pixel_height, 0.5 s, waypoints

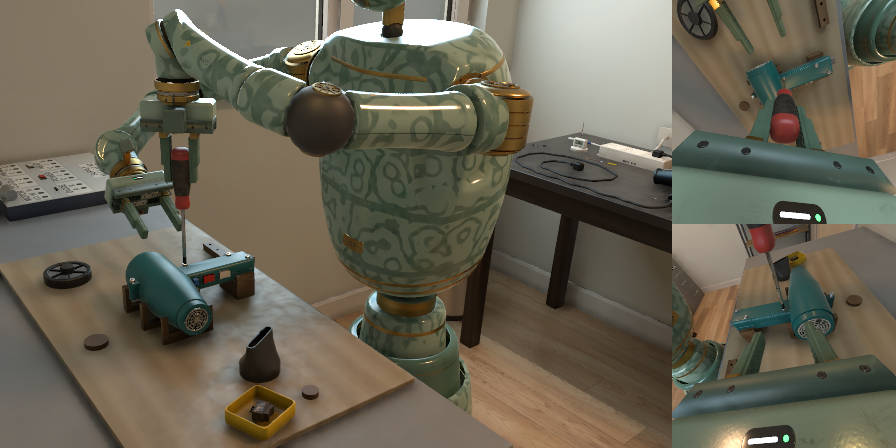R -295 466 1116, 56 42 -71, -78 -1 -62, 56. L -237 343 1043, 0 100 -2, 100 0 3, 29. Base. Camera 586, 1 37 93, 100 -4 0

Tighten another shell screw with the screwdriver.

R159226119 L179176239501638498472 B500500500
